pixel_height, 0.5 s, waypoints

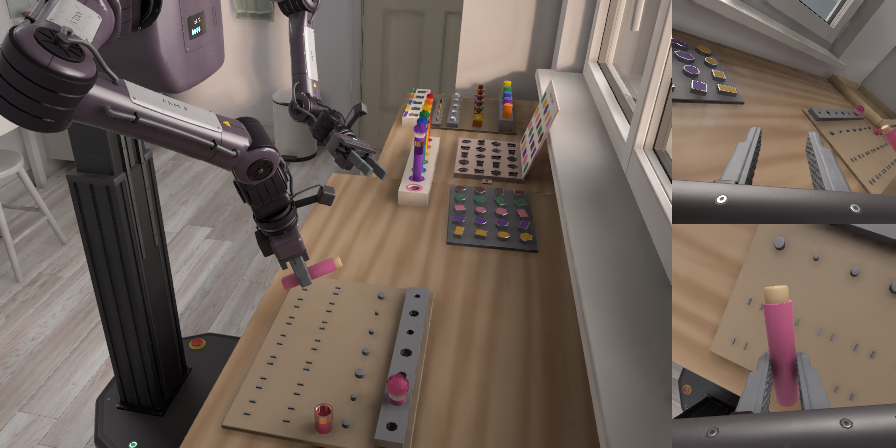R -59 599 875, 27 94 20, 26 13 -96, 22. L 85 581 1250, 53 21 -82, -69 -45 -56, 41. Base. Camera 692, 0 50 87, 100 0 0

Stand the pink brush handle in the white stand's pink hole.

R319228112502473476478 L355181122474530515500 B500500500
